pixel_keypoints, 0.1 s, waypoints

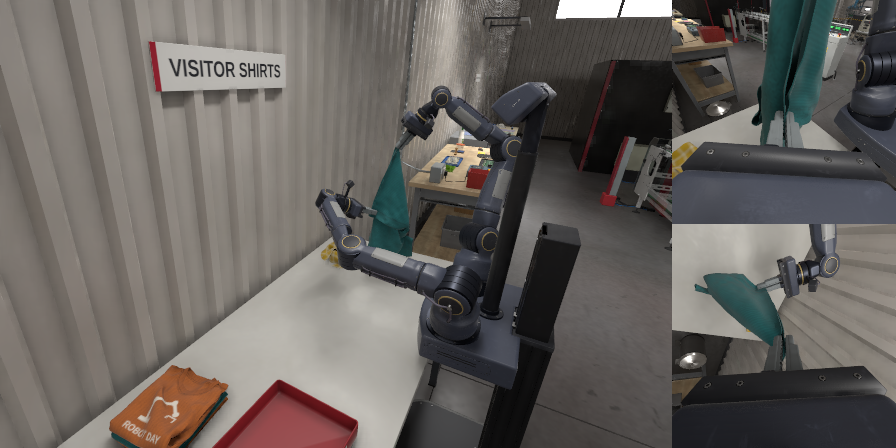R 246 -301 1386, -55 66 51, -83 -41 -37, 5. L 155 -50 1498, 87 19 46, 37 38 -85, 3. Base. Camera 889, 4 -92 -39

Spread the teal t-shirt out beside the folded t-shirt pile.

R583345493566386495558379494 L509469495535482493532477500 B500500500
